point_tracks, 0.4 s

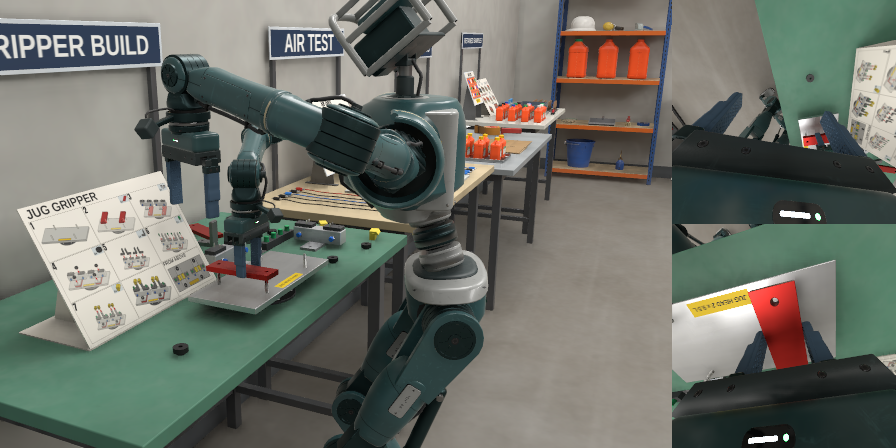R -191 96 1448, 0 96 27, -42 24 -87, 50. L -235 -34 1095, 0 96 27, -65 -21 73, 110. Base. Camera 578, 0 -96 -27
0: (245.7, 213.8, 1.416)
1: (256.1, 262.2, 1.478)
2: (239.0, 271.8, 1.417)
10: (188.3, 129.7, 1.062)
11: (174.0, 195.4, 1.142)
12: (212.9, 210.0, 1.048)
base: (0.000, 0.000, 0.000)

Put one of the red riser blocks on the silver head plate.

0: (246.3, 217.0, 1.418)
1: (255.3, 265.9, 1.476)
2: (240.6, 274.2, 1.424)
10: (188.3, 129.7, 1.062)
11: (174.0, 195.4, 1.142)
12: (213.0, 210.0, 1.047)
